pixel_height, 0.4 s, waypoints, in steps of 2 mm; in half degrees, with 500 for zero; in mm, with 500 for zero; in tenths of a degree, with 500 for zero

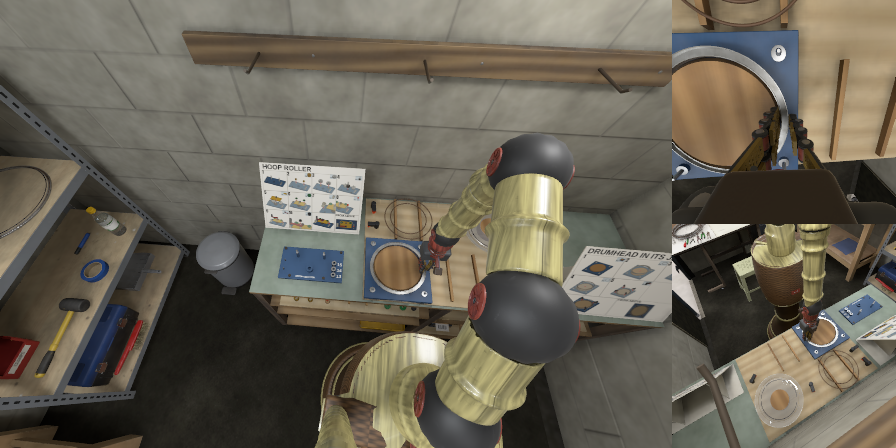R 350 1007 387, 5 100 0, 100 -5 -8, 14. Base. Camera 1810, 0 87 50, 100 0 0

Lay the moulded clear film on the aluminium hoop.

R424266402500500500512 B501501500
